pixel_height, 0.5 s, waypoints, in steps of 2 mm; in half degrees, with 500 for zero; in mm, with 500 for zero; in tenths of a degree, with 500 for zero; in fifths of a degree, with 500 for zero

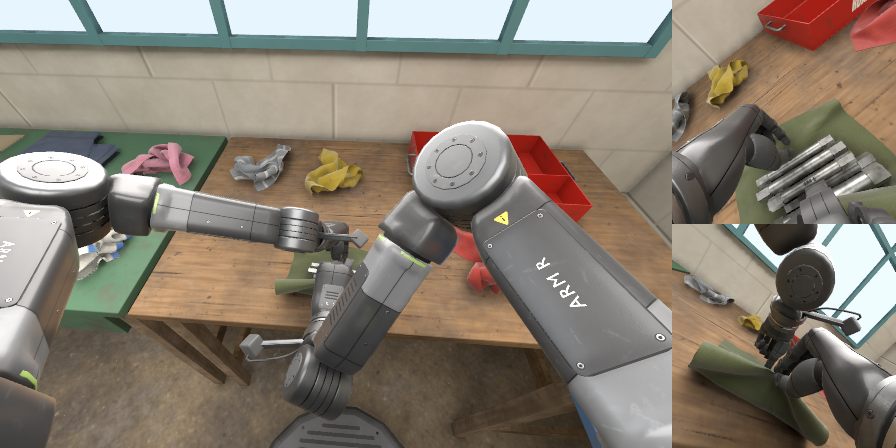R -8 488 284, 10 79 61, 13 -61 78, 0, tips 16 34 124, 21 46 124, 5 44 124, -13 58 120, -27 49 109. L 15 551 372, 19 98 -11, -30 -5 -95, 0, tips 15 -36 125, 16 -57 126, 6 -43 74, -10 -40 66, -21 -39 59. Base. Head 4 46. Camera 1373, 0 75 66, 100 0 0

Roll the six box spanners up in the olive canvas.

R331277442t502520493i499489495m500497498r500501500l500500500 L342257408482496506504t500505501i500500500m500500500r500500500l500500500 B500500500 E500500
